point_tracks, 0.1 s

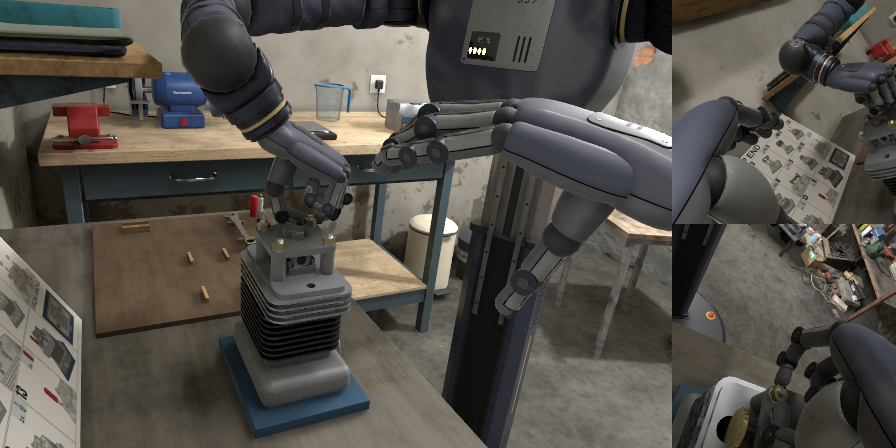R -31 5 616, -7 93 37, 97 -2 23, 5, tips 19 32 106, 25 60 109, 6 45 63, -10 43 56, -22 42 51. L 82 1 343, -57 53 63, 55 81 -18, 96, tips 15 12 123, 21 -106 124, 4 -107 125, -13 -107 121, -28 -103 103. Base. Camera 1286, 7 -93 -36
0: (315.1, 127.9, 0.572)
1: (299.3, 227.4, 0.613)
2: (319.7, 227.0, 0.618)
3: (0.019, 0.032, 0.106)
4: (0.025, 0.060, 0.109)
5: (0.006, 0.045, 0.063)
6: (-0.010, 0.043, 0.056)
7: (-0.022, 0.042, 0.051)
10: (621.0, 104.3, 0.267)
11: (509.8, 297.5, 0.333)
12: (406.6, 156.9, 0.354)
13: (0.015, 0.012, 0.123)
14: (0.021, -0.106, 0.124)
15: (0.004, -0.107, 0.125)
16: (-0.013, -0.107, 0.121)
17: (-0.028, -0.103, 0.103)
base: (0.000, 0.000, 0.000)

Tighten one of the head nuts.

0: (314.4, 128.4, 0.572)
1: (296.1, 227.7, 0.613)
2: (321.9, 227.2, 0.620)
3: (0.018, 0.028, 0.106)
4: (0.023, 0.068, 0.108)
5: (0.006, 0.044, 0.068)
6: (-0.010, 0.041, 0.060)
7: (-0.021, 0.040, 0.053)
10: (619.5, 103.5, 0.268)
11: (508.9, 296.7, 0.333)
12: (405.8, 156.4, 0.354)
13: (0.016, 0.012, 0.123)
15: (0.004, -0.106, 0.125)
17: (-0.028, -0.105, 0.103)
